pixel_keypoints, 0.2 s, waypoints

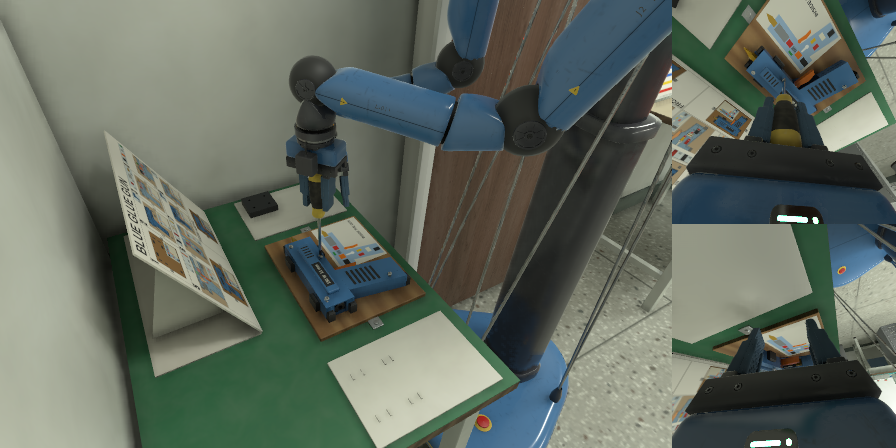R -11 -50 1036, 11 98 15, 98 -13 14, 60. L -33 -45 800, 1 79 62, 90 26 -34, 30. Base. Camera 1432, -1 -78 -62

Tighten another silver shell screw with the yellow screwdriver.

R489393500 L479376500486463511476463489 B500500500
